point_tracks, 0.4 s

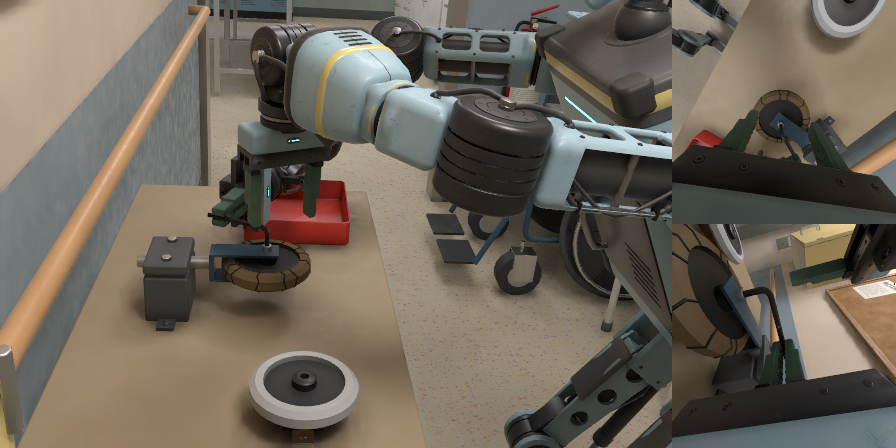R -162 -13 1060, -33 39 -86, 6 -90 -43, 6. L -71 -17 986, -6 90 42, -87 16 -47, 70. Base. Camera 580, 6 -90 -43
0: (256.4, 184.8, 1.163)
1: (220.8, 222.0, 1.065)
2: (220.7, 205.6, 1.054)
10: (284.6, 123.3, 0.935)
11: (250.1, 215.8, 0.964)
12: (311.4, 205.4, 1.007)
base: (0.000, 0.000, 0.000)

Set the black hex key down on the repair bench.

0: (257.3, 170.7, 1.154)
1: (220.2, 204.4, 1.055)
2: (219.8, 191.3, 1.047)
10: (284.5, 123.3, 0.935)
11: (264.1, 213.5, 0.974)
12: (298.2, 207.7, 0.997)
